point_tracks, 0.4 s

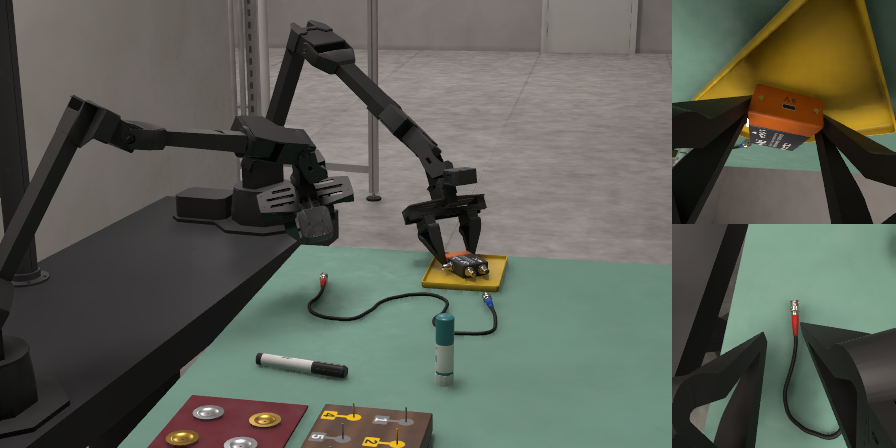R -43 19 1842, 6 67 74, 97 -21 11, 30. L 214 59 1966, 24 94 -25, 92 -14 37, 50. Camera 628, -2 -96 -28
0: (302.7, 183.8, 1.754)
1: (293.9, 237.9, 1.840)
2: (323.3, 231.5, 1.845)
10: (438.8, 193.1, 1.996)
11: (474.3, 253.7, 1.978)
12: (439.4, 259.7, 1.953)

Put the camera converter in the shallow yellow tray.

0: (302.6, 184.1, 1.754)
1: (293.9, 238.0, 1.840)
2: (323.1, 231.8, 1.845)
10: (438.7, 194.5, 1.997)
11: (478.0, 254.4, 1.982)
12: (435.2, 261.8, 1.951)
